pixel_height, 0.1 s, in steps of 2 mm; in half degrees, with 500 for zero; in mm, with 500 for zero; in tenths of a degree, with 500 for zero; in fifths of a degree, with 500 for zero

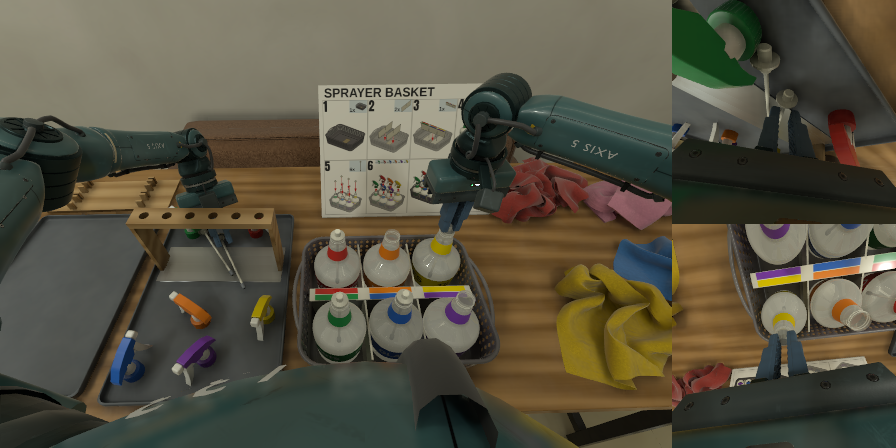R 192 395 357, 1 100 1, -99 1 -12, 10. L -251 546 446, 22 87 -43, 85 4 52, 13. Base. Head 15 48. Camera 1376, 0 74 67, 100 0 0

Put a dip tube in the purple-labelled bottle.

R449222491500500500497 L224242410500500500487 B500500500
